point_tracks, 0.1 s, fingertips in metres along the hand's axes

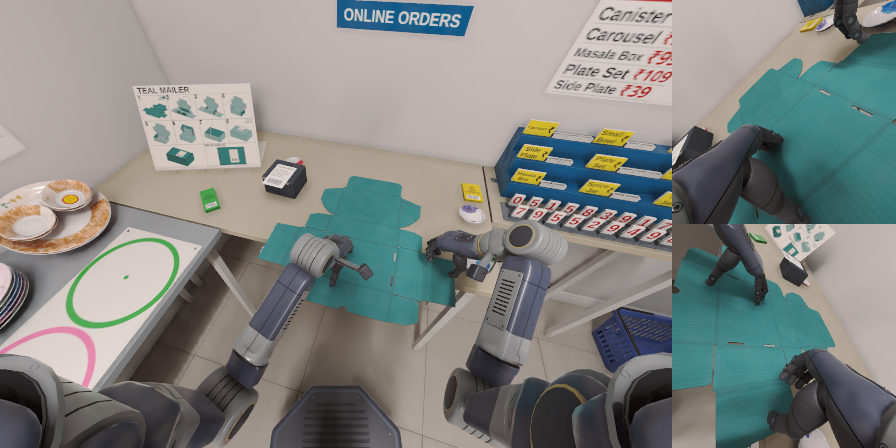R 276 108 640, 3 66 75, -58 -60 55, 47, tips 15 16 124, 21 78 125, 4 78 125, -12 78 122, -28 80 109. L 14 116 691, 0 64 77, -40 71 -58, 96, tips 15 12 123, 21 -106 124, 4 -106 125, -13 -107 122, -28 -104 102. Base. Head 0 50. Camera 1470, 0 -64 -77
0: (455.9, 236.0, 0.550)
1: (451.2, 273.4, 0.622)
2: (430.3, 255.8, 0.659)
3 thumb: (0.015, 0.016, 0.124)
4 index: (0.021, 0.078, 0.125)
5 middle: (0.004, 0.078, 0.125)
6 ring: (-0.012, 0.078, 0.122)
7 little: (-0.028, 0.080, 0.109)
10: (341.0, 239.3, 0.599)
11: (331.7, 281.5, 0.657)
12: (347.7, 248.4, 0.725)
13 thumb: (0.015, 0.012, 0.123)
14 index: (0.021, -0.106, 0.124)
15 middle: (0.004, -0.106, 0.125)
16 ring: (-0.013, -0.107, 0.122)
17 little: (-0.028, -0.104, 0.102)
base: (0.000, 0.000, 0.000)
head: (-0.002, 0.874)

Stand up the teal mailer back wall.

0: (450.4, 240.1, 0.560)
1: (450.1, 277.5, 0.626)
2: (427.5, 262.1, 0.664)
6 ring: (-0.012, 0.079, 0.122)
7 little: (-0.028, 0.081, 0.109)
10: (341.4, 242.0, 0.618)
11: (331.2, 284.9, 0.667)
12: (346.9, 253.7, 0.742)
15 middle: (0.005, -0.114, 0.126)
